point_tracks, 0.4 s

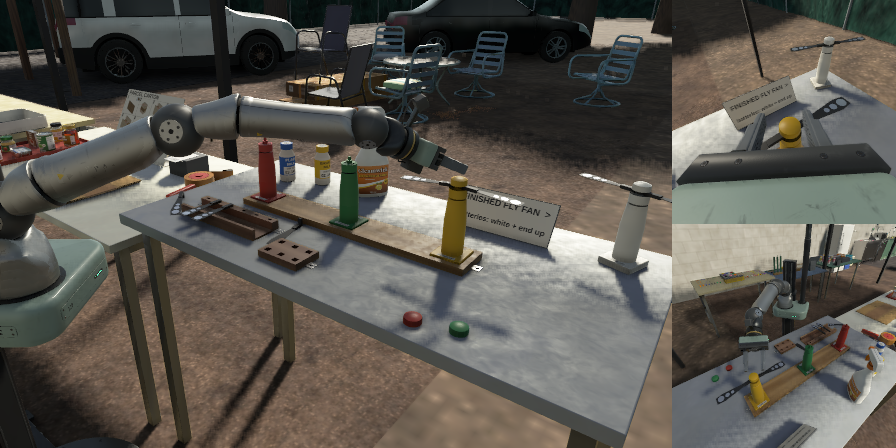R 249 -127 1092, 84 25 49, 38 37 -85, 50. Base. Camera 566, 0 -91 -41
0: (408.6, 145.2, 1.034)
1: (442.6, 159.1, 1.122)
2: (461.7, 168.0, 1.062)
base: (0.000, 0.000, 0.000)

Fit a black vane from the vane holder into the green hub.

0: (373.7, 126.7, 1.062)
1: (401.9, 155.8, 1.153)
2: (420.3, 160.4, 1.093)
